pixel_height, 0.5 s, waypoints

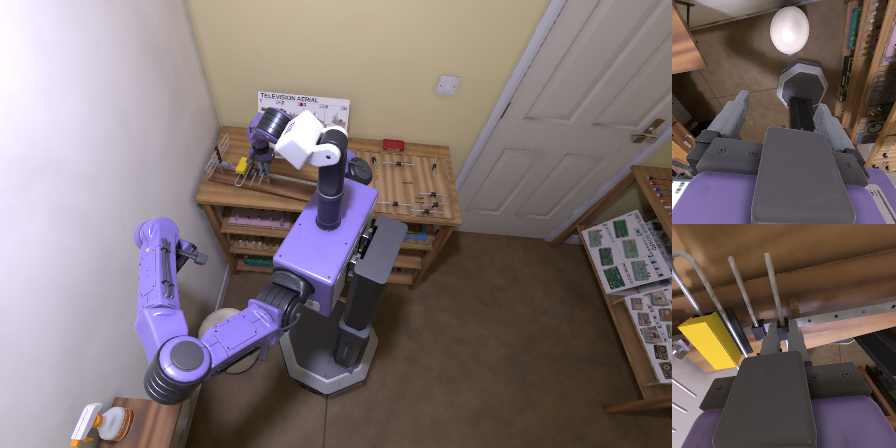R -251 1138 1037, 0 100 0, 98 0 -22, 15. L -380 911 421, 0 100 0, 41 0 91, 94. Base. Camera 1233, 5 83 55, 100 -6 0

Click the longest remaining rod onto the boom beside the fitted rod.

R264171083501500501485 L184272323 B500500500
